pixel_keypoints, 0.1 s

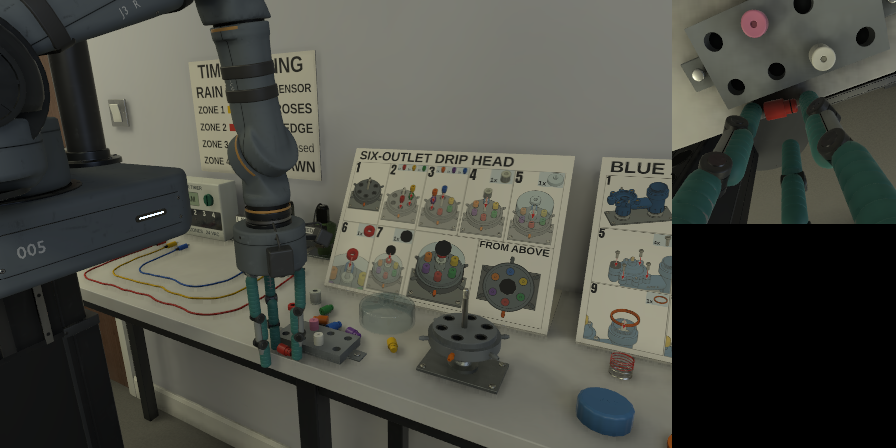R -86 189 687, 4 96 28, 98 2 -19, 39. Base. Camera 388, -4 -96 -28

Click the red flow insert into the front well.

R437574499428682498458686501 B500500500
